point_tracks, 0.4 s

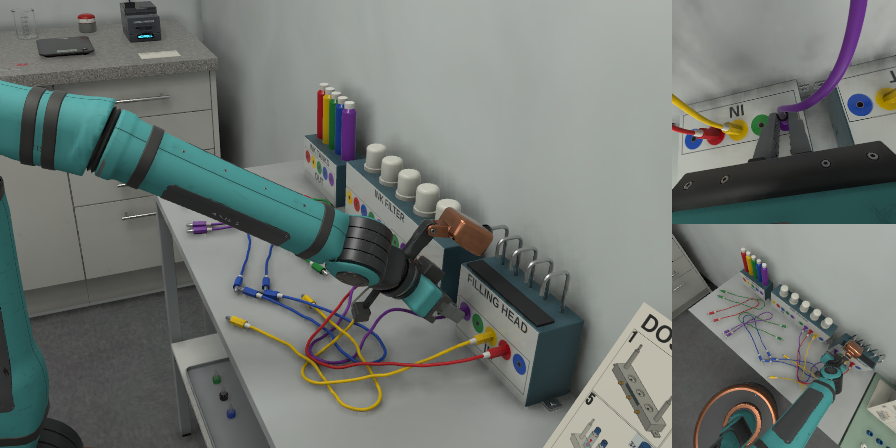R 185 138 1129, 68 45 58, -40 -44 81, 13. Camera 710, 2 -89 -46
0: (403.9, 279.4, 1.060)
1: (456.5, 315.5, 1.116)
2: (445.4, 304.3, 1.143)

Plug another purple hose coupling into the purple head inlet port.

0: (410.3, 284.9, 1.061)
1: (460.2, 313.9, 1.127)
2: (453.7, 306.1, 1.142)
